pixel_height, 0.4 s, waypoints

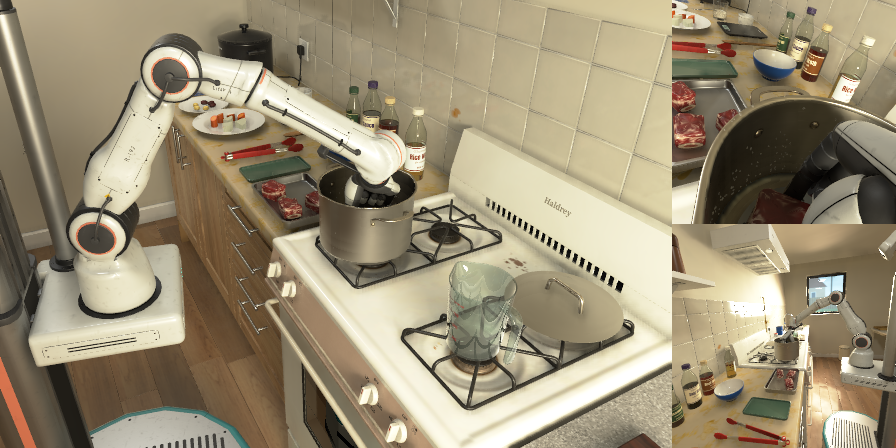R 35 702 1194, -30 95 10, 32 0 95, 16, tips 21 41 176, 21 93 178, 9 64 89, -15 61 79, -31 59 72. Base. Camera 793, 0 51 86, 100 0 0

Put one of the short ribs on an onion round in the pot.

R348219087501501500485t501510498i501490497m500499500r500500500l501500500 B500500500
